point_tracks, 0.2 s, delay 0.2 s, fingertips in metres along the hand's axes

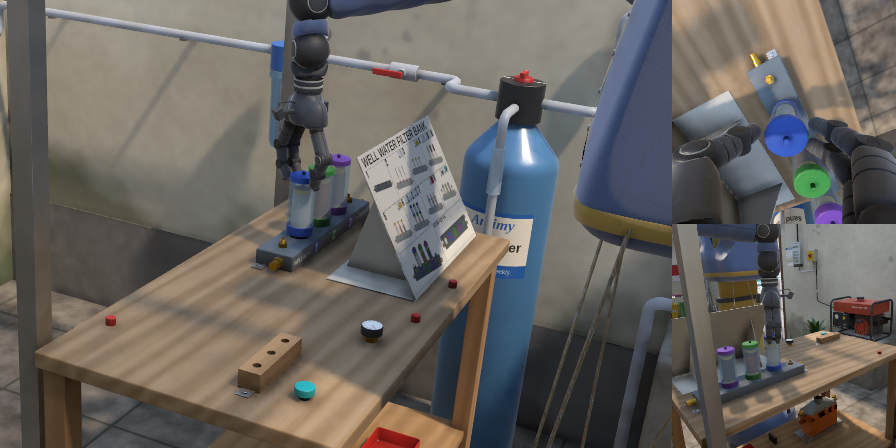R -68 -103 2052, -6 93 36, -59 -32 74, 60, tips 0 -41 177, 15 41 178, -15 41 178. Base. Camera 798, 8 -93 -35
0: (305.5, 117.9, 2.009)
1: (313.5, 179.3, 2.022)
2: (291.8, 168.3, 2.081)
3 thumb: (0.000, -0.041, 0.177)
4 index: (0.015, 0.041, 0.178)
5 middle: (-0.015, 0.041, 0.178)
base: (0.000, 0.000, 0.000)

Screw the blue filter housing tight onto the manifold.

0: (305.9, 117.6, 2.010)
1: (317.9, 178.4, 2.028)
2: (288.1, 168.4, 2.077)
3 thumb: (0.000, -0.044, 0.176)
4 index: (0.015, 0.042, 0.178)
5 middle: (-0.015, 0.042, 0.178)
